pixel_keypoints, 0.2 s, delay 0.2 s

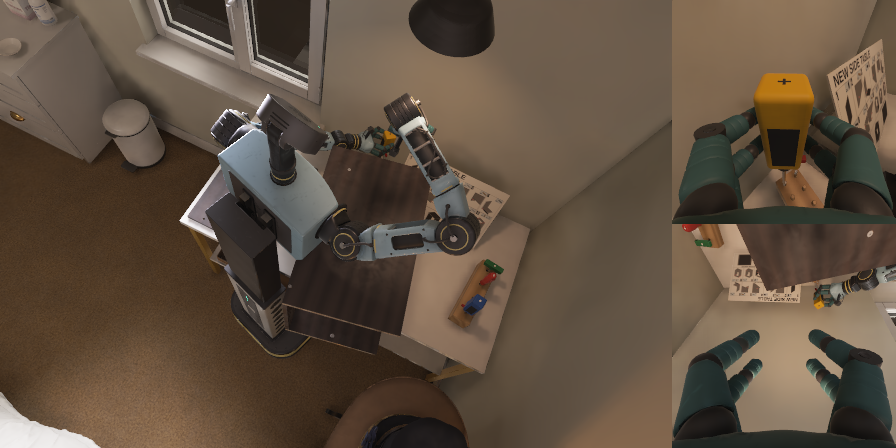R 215 -252 1214, 28 2 96, -86 -45 26, 50, tips 19 -33 131, 19 33 131, -19 34 131, -19 -33 131. L 208 -333 1775, 91 -7 42, 24 90 -36, 34, tips 19 25 130, 19 -25 131, -19 -25 130, -19 25 130. Base. Camera 2448, 8 -40 -91

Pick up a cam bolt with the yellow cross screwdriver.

R570348501586370501567357500t500500500i500500500m500500500r500500500 L524376502552383503549371500t500462482i500554456m500553456r501447458 B500500500
